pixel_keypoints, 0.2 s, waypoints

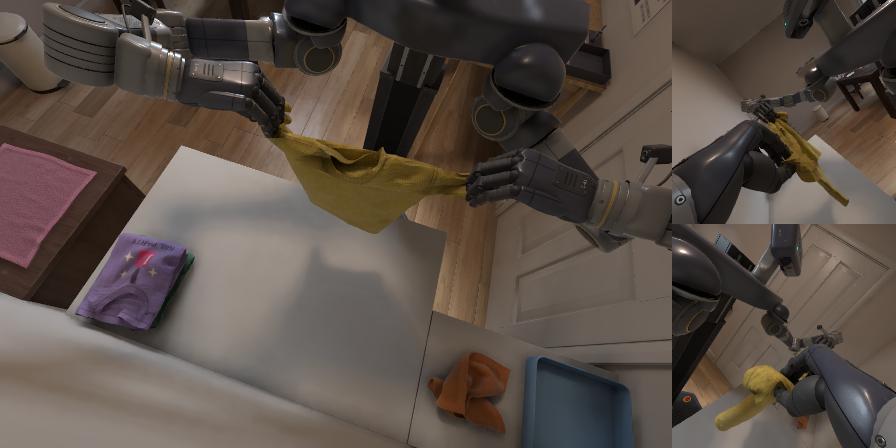R -112 -173 505, 37 34 87, 92 -24 -30, 0, tips 16 41 123, 21 57 125, 4 56 125, -12 52 122, -28 54 109. L 225 -58 481, -49 11 86, 71 62 33, 0, tips 16 -42 122, 21 -56 125, 4 -57 124, -13 -53 122, -28 -54 109. Base. Camera 1615, 7 -41 -91

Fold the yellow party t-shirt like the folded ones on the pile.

R380254500427343498436339501t500506498i500495498m500498499r500500500l500500500 L730412500t501494498i500505498m500501499r500500500l500499500
